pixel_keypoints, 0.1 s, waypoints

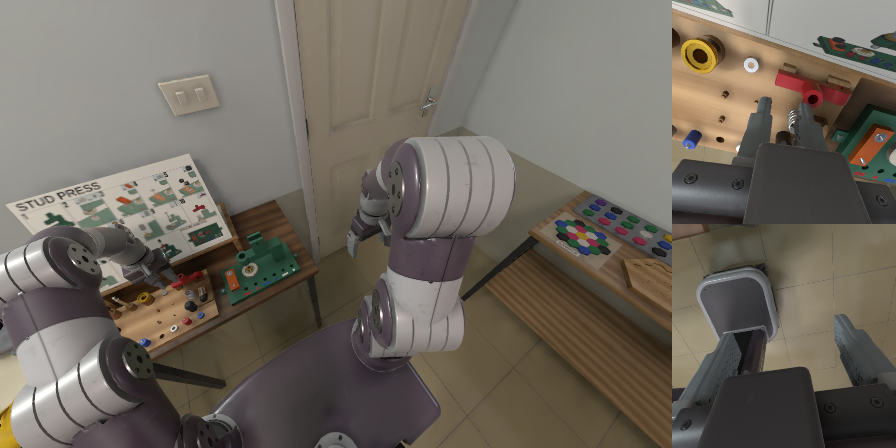R 91 58 650, 0 64 77, 86 -40 33, 94. L -529 179 705, 0 63 78, 78 -48 39, 25. Base. Camera 734, 0 -64 -77

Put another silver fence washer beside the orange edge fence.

R535488500514541500546516500 L296565515330586512314598513 B500499500
